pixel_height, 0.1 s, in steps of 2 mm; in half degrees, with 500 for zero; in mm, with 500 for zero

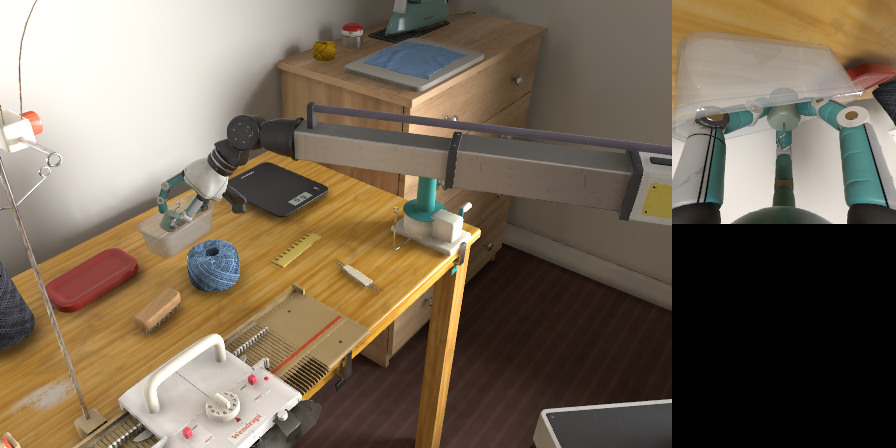R -338 687 1055, -69 72 -12, -48 -57 -67, 29, tips 0 -22 146, 19 11 146, -20 11 146. Camera 1504, 0 56 83, 100 0 0

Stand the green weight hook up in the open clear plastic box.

R173215409500500500485t500520490i478487487m521485488
